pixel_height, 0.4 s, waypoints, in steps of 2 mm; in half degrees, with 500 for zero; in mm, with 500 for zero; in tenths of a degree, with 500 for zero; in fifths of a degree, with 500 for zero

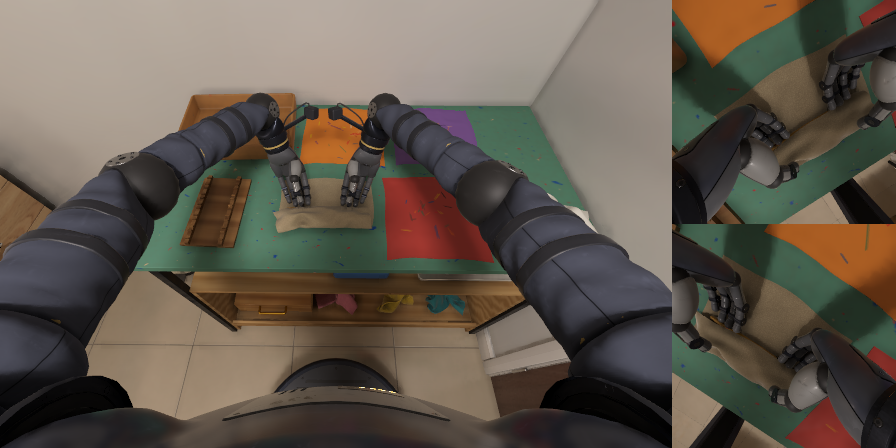R 29 585 434, -24 52 -82, -14 82 56, 36, tips 15 21 124, 21 73 125, 4 72 125, -12 73 121, -27 76 109. L -82 584 435, 24 52 -82, -13 -82 -56, 36, tips 15 -21 124, 21 -73 126, 4 -72 125, -12 -72 121, -28 -75 109. Base. Head 0 58. Camera 1405, 0 85 53, 100 0 0

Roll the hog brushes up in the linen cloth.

R346201408499500500502t500500500i500500500m500504501r499503501l500500500 L302200408499500500502t500500500i500501499m500495501r499495501l500500500 B500500500 E501500
